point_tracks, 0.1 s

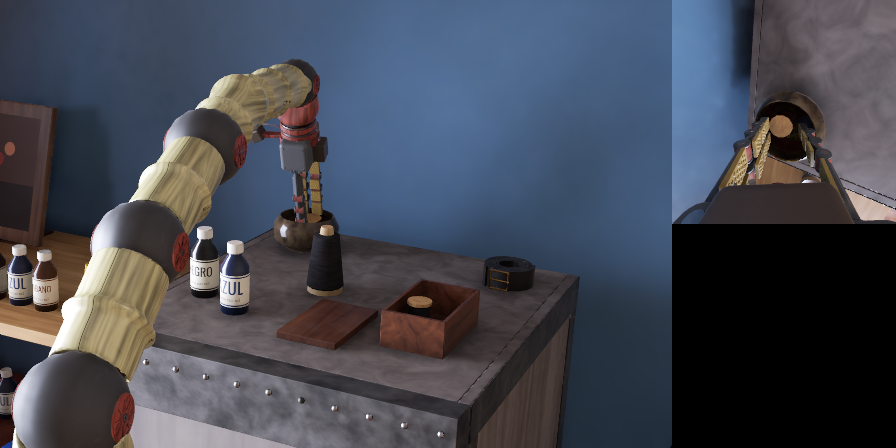R -55 -20 2081, 6 80 60, -23 60 -77, 46. Camera 651, 4 -96 -29
0: (300.6, 158.3, 2.009)
1: (309.7, 201.6, 2.107)
2: (300.9, 222.7, 2.056)

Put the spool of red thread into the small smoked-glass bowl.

0: (299.5, 146.8, 1.995)
1: (309.3, 189.8, 2.096)
2: (299.4, 213.0, 2.039)
